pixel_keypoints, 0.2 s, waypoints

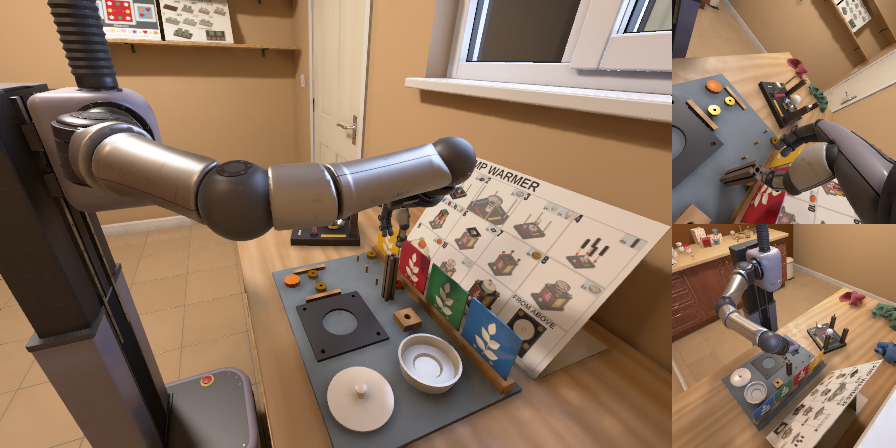R 112 24 598, -3 88 47, -36 -45 82, 29, tips 13 18 105, 20 60 105, 6 60 105, -8 34 55. Base. Camera 458, 2 -88 -47

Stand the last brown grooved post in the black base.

R565434496566532490551511499t500499500i500500500m500500500r500500500 B500500500
